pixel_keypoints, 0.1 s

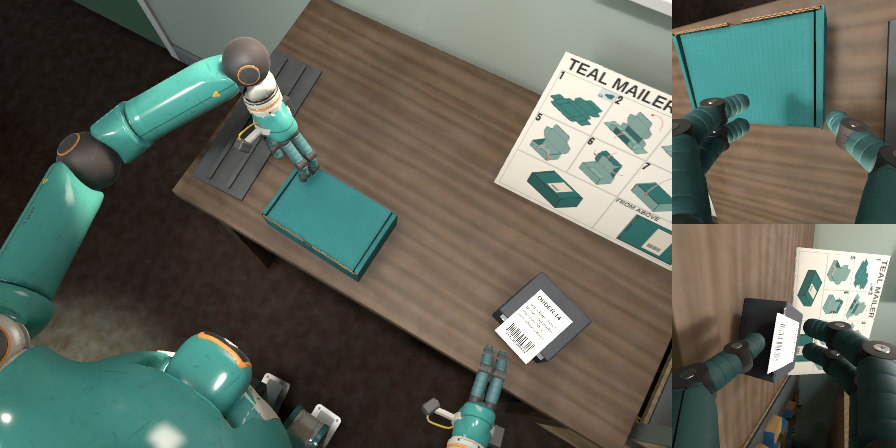R 262 236 887, 40 -71 58, 2 -62 -78, 32, tips 0 -25 146, 12 24 147, -12 23 146. L -80 -114 976, 24 56 79, -69 -48 54, 66, tips 0 45 145, 12 -37 147, -12 -38 146. Base. Camera 1042, -8 -31 -95

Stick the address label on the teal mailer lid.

R636819504652727501663711494t500500499i500500500m500499500 L435337499442395496469419502t500495500i500505500m500505500
